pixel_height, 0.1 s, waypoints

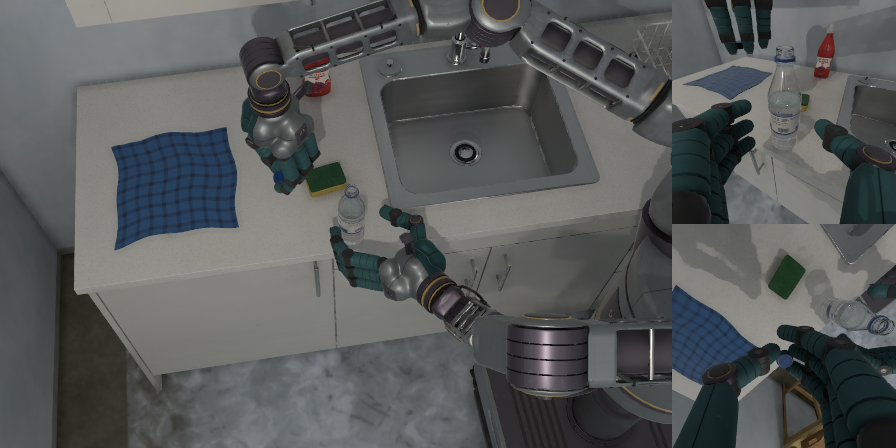R -140 1458 967, 4 100 -2, 81 -4 -59, 13, tips 0 -21 231, 37 1 230, 0 20 235, -37 15 235. L 43 1565 868, -57 30 76, 80 0 60, 107, tips 0 69 232, 37 -67 235, 0 -67 235, -37 -67 235. Camera 1666, -1 87 49, 100 2 0

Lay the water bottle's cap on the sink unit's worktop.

R279186126502520503487t500520491i500500500m500483493r500484493 L384244130496501496503t500502500m500499500r500500500
